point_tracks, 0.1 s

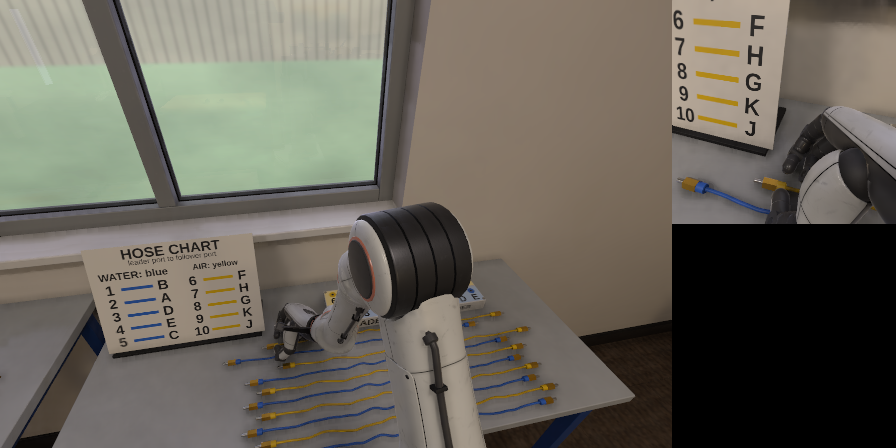R -169 342 868, -52 76 39, -17 -54 82, 11, tips 24 44 155, 25 89 157, 9 62 102, -14 57 88, -31 56 80. Base. Camera 774, 0 -83 -56
0: (295.1, 316.6, 0.820)
1: (275.3, 348.4, 0.855)
2: (275.3, 338.9, 0.880)
3: (0.024, 0.044, 0.155)
4: (0.025, 0.089, 0.157)
5: (0.009, 0.062, 0.102)
6: (-0.014, 0.057, 0.088)
7: (-0.031, 0.056, 0.080)
base: (0.000, 0.000, 0.000)

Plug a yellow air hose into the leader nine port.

0: (295.4, 316.4, 0.820)
1: (275.5, 348.1, 0.855)
2: (275.5, 338.8, 0.880)
4: (0.025, 0.089, 0.156)
5: (0.009, 0.062, 0.104)
6: (-0.014, 0.057, 0.090)
7: (-0.030, 0.056, 0.082)
